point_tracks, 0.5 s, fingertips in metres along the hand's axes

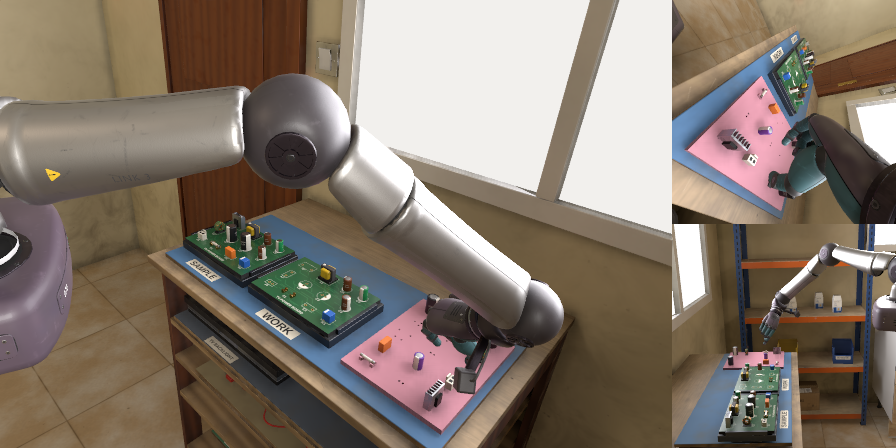R 191 207 751, 27 64 72, -73 -35 59, 29, tips 15 16 124, 15 77 125, 6 44 74, -10 40 66, -21 39 59. Camera 1407, 6 -89 -45
0: (444.0, 312.6, 0.664)
1: (464.8, 356.4, 0.736)
2: (438.5, 341.1, 0.765)
3 thumb: (0.015, 0.016, 0.124)
4 index: (0.015, 0.077, 0.125)
5 middle: (0.006, 0.044, 0.074)
6 ring: (-0.010, 0.040, 0.066)
7 little: (-0.021, 0.039, 0.059)

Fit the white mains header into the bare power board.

0: (444.5, 337.3, 0.675)
1: (465.4, 378.3, 0.747)
2: (439.2, 362.3, 0.776)
7 little: (-0.021, 0.040, 0.059)
